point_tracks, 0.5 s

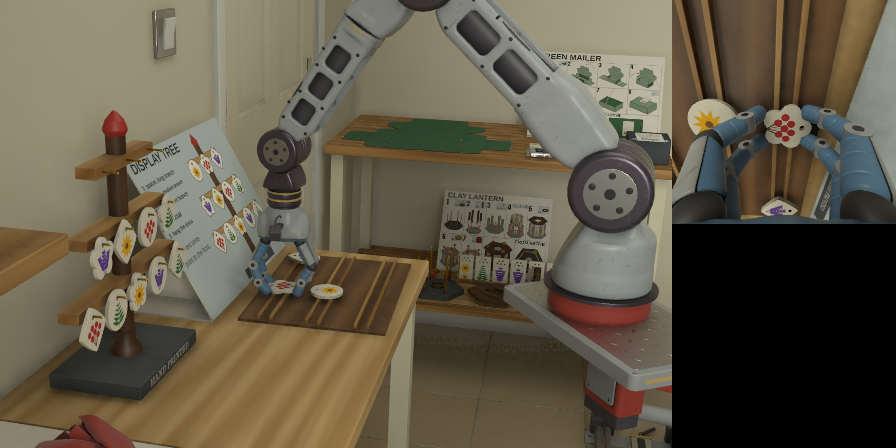R -94 109 1621, -2 95 30, -99 -6 10, 37, tips 19 -27 146, 18 27 146, -18 26 146, -18 -26 146. Base. Camera 614, 2 -95 -30
0: (283.2, 219.7, 1.585)
1: (298.6, 284.5, 1.618)
2: (267.2, 282.5, 1.624)
3: (0.019, -0.027, 0.146)
4: (0.018, 0.027, 0.146)
5: (-0.018, 0.026, 0.146)
6: (-0.018, -0.026, 0.146)
base: (0.000, 0.000, 0.000)

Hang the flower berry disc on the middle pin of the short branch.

0: (284.2, 208.9, 1.575)
1: (292.9, 274.1, 1.610)
2: (270.2, 272.0, 1.614)
3: (0.019, -0.018, 0.144)
4: (0.018, 0.014, 0.143)
5: (-0.018, 0.013, 0.143)
6: (-0.018, -0.013, 0.143)
